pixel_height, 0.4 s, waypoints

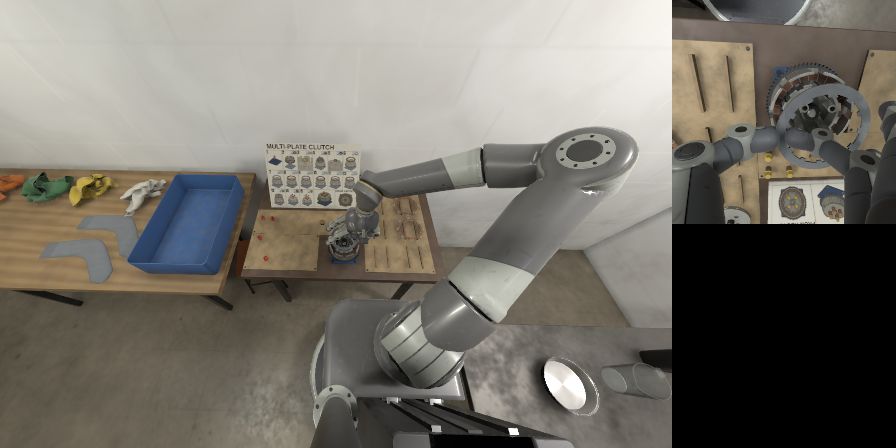R 78 746 425, -7 100 0, -100 -7 3, 5, tips 0 -17 157, 30 106 170, 0 11 161, -30 107 170. Camera 874, 0 84 55, 100 0 0

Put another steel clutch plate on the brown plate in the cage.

R355237122500501504495t500502499i500500500m500495497r500500500
